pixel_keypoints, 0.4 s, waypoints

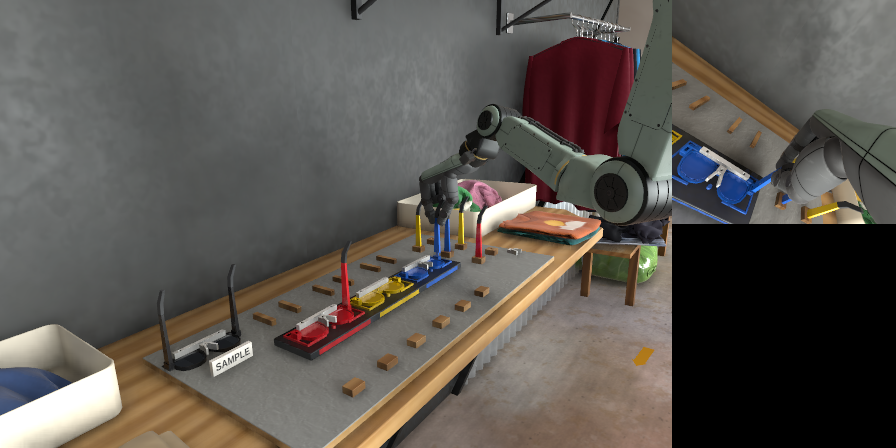R 240 -15 1173, 2 94 35, -70 -23 67, 0, tips 21 45 148, 22 67 151, 8 54 76, -14 52 67. Base. Camera 436, -5 -96 -26

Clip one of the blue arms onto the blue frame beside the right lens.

R602419501604494499595490503t505539480i508458475m500499501r500500500 B500500500
